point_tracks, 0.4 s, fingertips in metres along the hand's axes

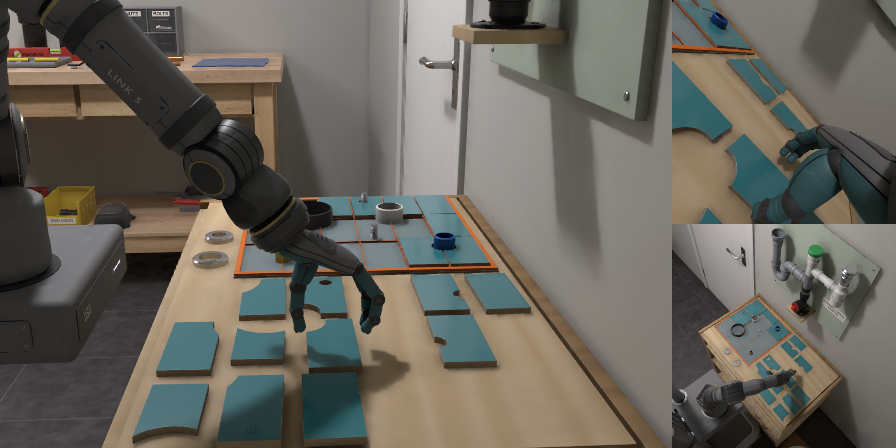R -4 107 817, 1 95 31, 100 -4 6, 59, tips 13 4 105, 18 76 105, 4 76 105. Base. Camera 406, 0 -95 -31
0: (329.7, 216.1, 0.779)
1: (295.5, 321.8, 0.814)
2: (367.5, 318.6, 0.819)
3 thumb: (0.013, 0.004, 0.105)
4 index: (0.018, 0.076, 0.105)
5 middle: (0.004, 0.076, 0.105)
base: (0.000, 0.000, 0.000)

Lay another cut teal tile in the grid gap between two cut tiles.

0: (328.7, 234.8, 0.784)
1: (295.0, 339.1, 0.819)
2: (366.0, 335.6, 0.825)
3 thumb: (0.013, 0.003, 0.105)
4 index: (0.018, 0.075, 0.105)
5 middle: (0.004, 0.074, 0.105)
